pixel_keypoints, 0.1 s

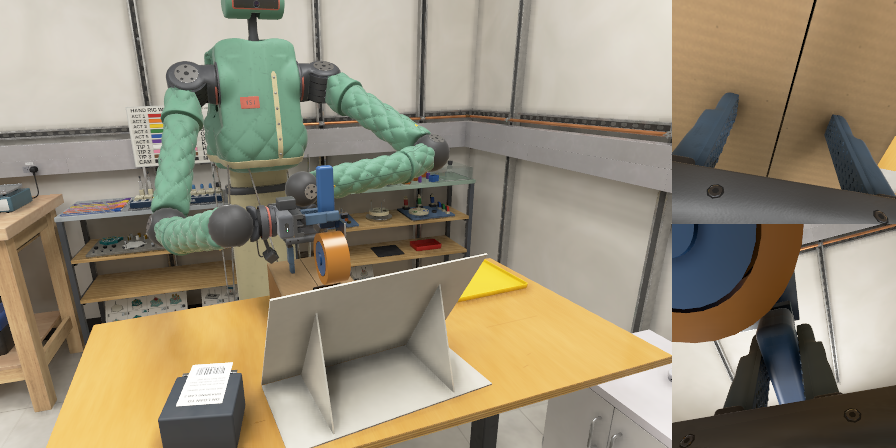R -11 -21 911, 95 -12 29, -31 -27 91, 22. L -77 111 1139, 3 96 29, -95 12 -29, 70. Base. Camera 570, -3 -95 -30

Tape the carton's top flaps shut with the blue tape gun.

R436493523492484533489481511 L468498502453567501488559503 B500500500
